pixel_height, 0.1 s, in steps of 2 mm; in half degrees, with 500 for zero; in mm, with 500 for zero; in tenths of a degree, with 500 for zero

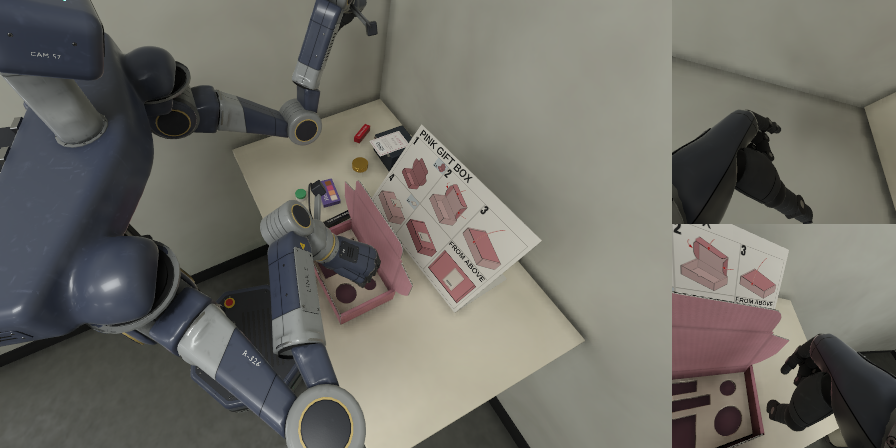R 40 692 316, 6 99 9, 98 -5 -18, 23, tips 15 20 124, 15 74 126, 6 43 74, -10 40 67, -21 39 59. L 13 513 945, -32 85 42, -63 13 -76, 72, tips 15 12 123, 15 -106 124, 6 -44 74, -10 -40 66, -21 -39 60. Base. Camera 1779, -1 85 53, 100 1 0

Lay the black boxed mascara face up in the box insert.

R357267543500500500499t500500500i500499500m500500500r500500499l500500500 L350049596498495502499t500500500i500500500m500500500r500500500l500500500 B500500500
